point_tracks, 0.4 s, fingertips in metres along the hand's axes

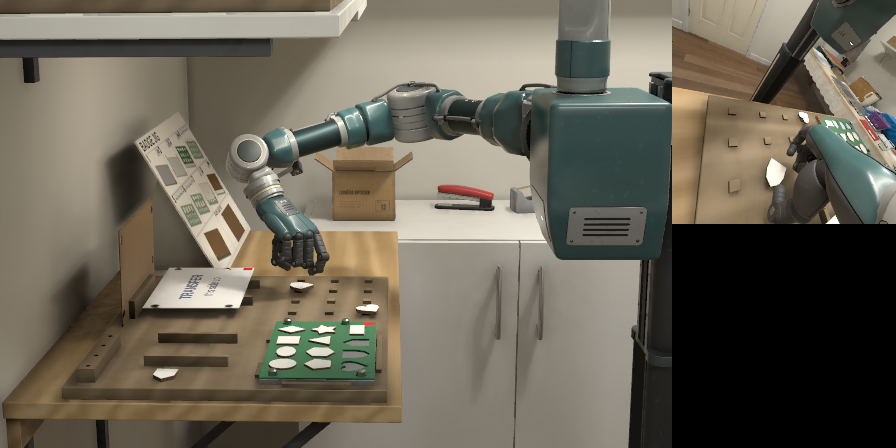R -64 88 1939, 2 97 22, 75 14 -65, 27, tips 16 18 107, 16 76 108, 7 44 74, -10 40 66, -21 39 59. Base. Camera 571, -1 -97 -23
0: (296.7, 206.2, 1.912)
1: (288.4, 271.7, 1.954)
2: (308.3, 276.2, 1.923)
3 thumb: (0.016, 0.018, 0.107)
4 index: (0.016, 0.076, 0.108)
5 middle: (0.007, 0.044, 0.074)
6 ring: (-0.010, 0.040, 0.066)
7 little: (-0.021, 0.039, 0.059)
base: (0.000, 0.000, 0.000)

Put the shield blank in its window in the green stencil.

0: (296.9, 210.5, 1.914)
1: (288.1, 275.7, 1.956)
2: (308.0, 280.5, 1.926)
3 thumb: (0.016, 0.017, 0.107)
4 index: (0.016, 0.075, 0.108)
5 middle: (0.007, 0.044, 0.073)
6 ring: (-0.010, 0.041, 0.065)
